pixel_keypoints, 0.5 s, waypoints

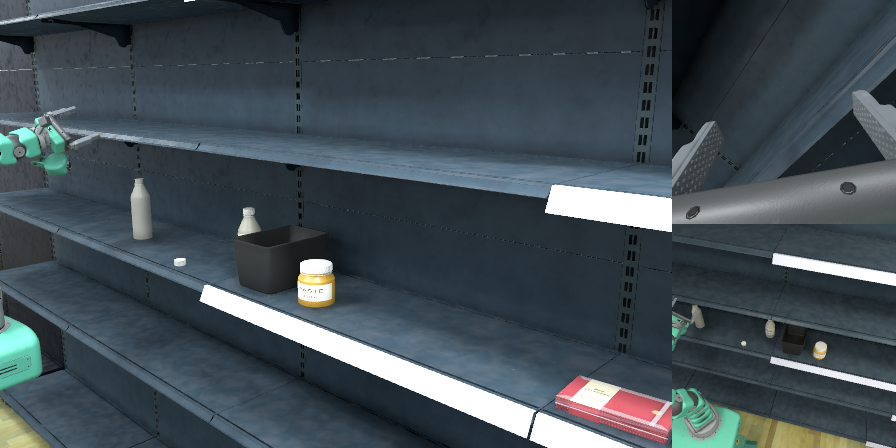R -745 -296 1933, 66 -41 63, 68 68 -27, 110. Camera 541, 0 -98 -22

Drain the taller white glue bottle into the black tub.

R208351512229340530257354517
